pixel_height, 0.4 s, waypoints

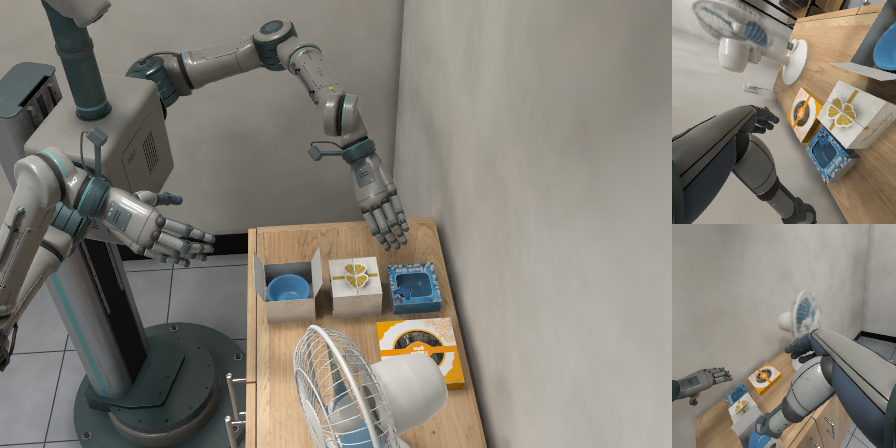R -234 831 809, 68 58 45, 57 -2 -82, 93, tips 15 -10 122, 21 103 119, 4 105 123, -13 105 119, -28 101 98. L 91 1017 986, 50 87 2, -4 0 100, 93, tips 15 21 117, 21 -115 112, 3 -115 117, -13 -117 113, -28 -112 91. Camera 1198, -1 72 69, 100 1 0

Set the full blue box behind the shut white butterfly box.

L383212197500500501500t500500500i500500500r500501500l500500500
